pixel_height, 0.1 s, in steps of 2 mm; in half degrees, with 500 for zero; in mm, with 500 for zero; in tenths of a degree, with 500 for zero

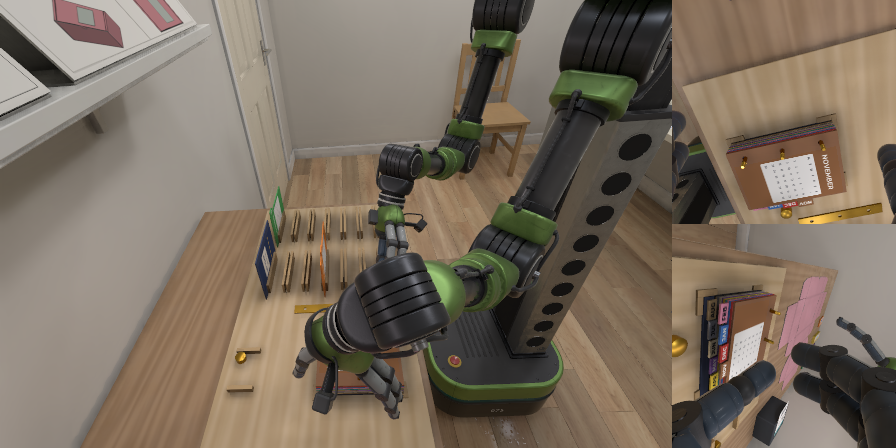R 73 506 484, -9 40 -91, 30 -86 -41, 11, tips 0 -14 145, 12 14 147, -12 13 147. L -22 489 242, 0 100 2, -94 0 35, 126, tips 0 75 145, 12 -74 147, -12 -74 147. Base. Camera 1452, -4 62 79, 100 7 0

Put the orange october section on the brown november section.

R376250483517474518501t500500500i500499500m500500500 L344385482 B500500500
